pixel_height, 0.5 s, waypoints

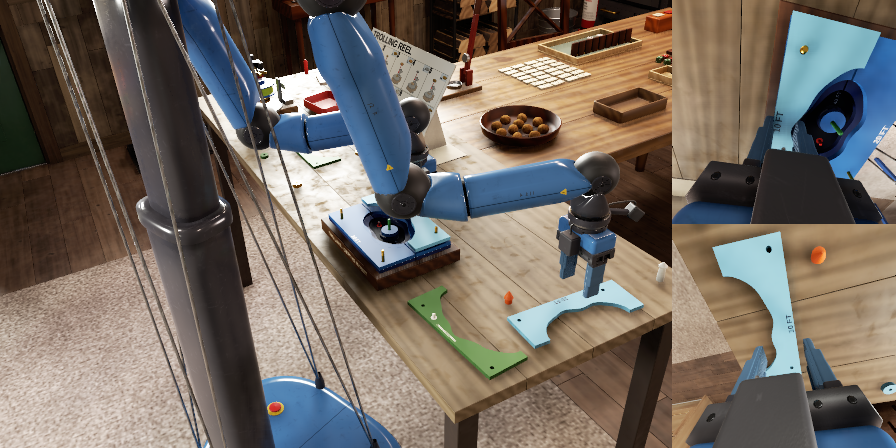R 387 772 945, 0 100 0, -38 0 93, 54. L 108 763 1216, 0 100 0, -90 0 -44, 30. Base. Camera 830, -4 54 84, 100 8 0

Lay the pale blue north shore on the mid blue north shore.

R578279058 L412210062499500500514 B500500500
